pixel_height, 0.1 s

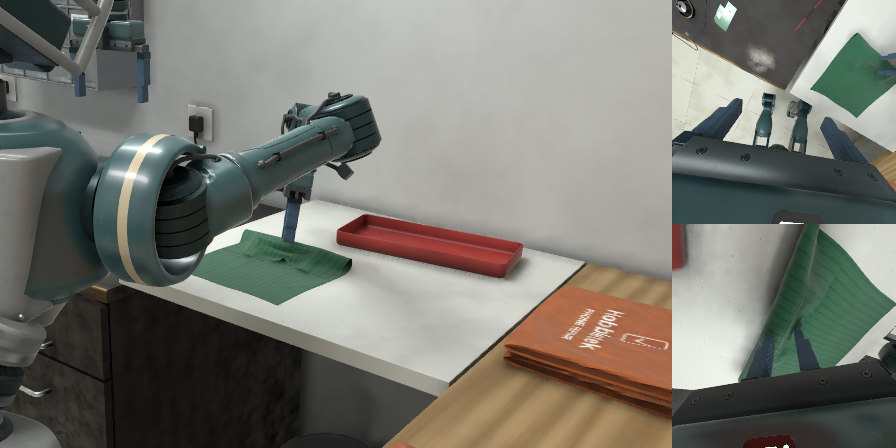R -66 461 1374, -12 98 -18, 11 -16 -98, 29. L -374 212 1350, 0 100 0, 96 0 -28, 110. Base. Camera 509, 1 30 95, 100 -5 0

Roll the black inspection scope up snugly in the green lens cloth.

R294237036506500496500 L110091297 B500500500
